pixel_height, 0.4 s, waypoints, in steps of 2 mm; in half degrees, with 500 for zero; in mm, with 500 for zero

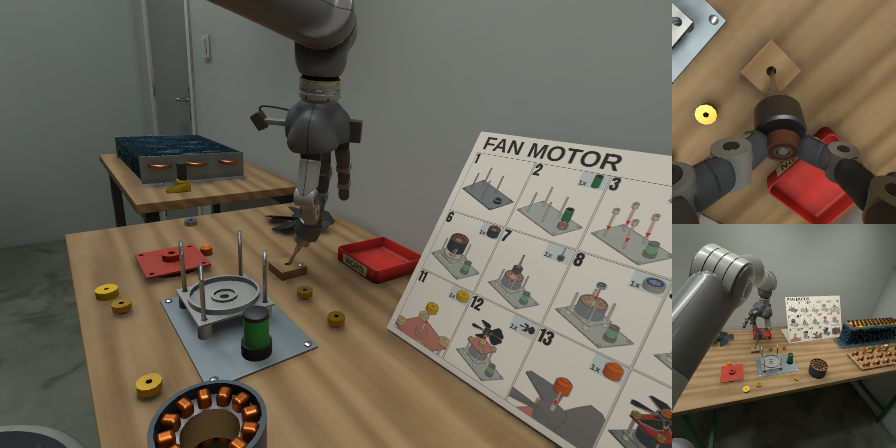R -25 189 606, -1 99 15, 21 -15 97, 19, tips 0 -23 175, 30 95 177, 0 19 177, -30 95 176. Camera 1111, 2 33 94, 100 -5 0

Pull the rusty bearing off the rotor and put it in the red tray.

R314208461491496501485t500537480i500499500m500447463r500499500
